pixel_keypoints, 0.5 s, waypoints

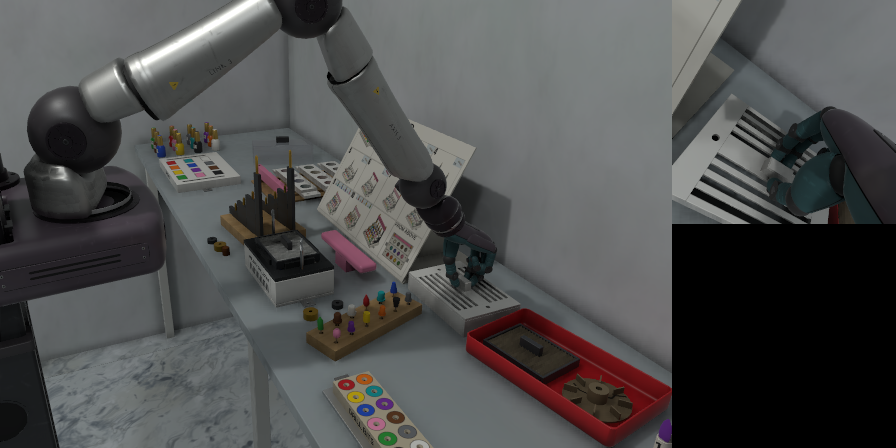R 235 102 1124, -1 91 40, 91 -16 39, 15, tips 15 31 124, 23 61 126, 7 61 126, -10 40 66, -21 39 59. Base. Camera 599, 1 -92 -40

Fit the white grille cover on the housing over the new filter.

R631492500620582503630579497t502517495i499489498m499490497r500500497l500500498 B500500500
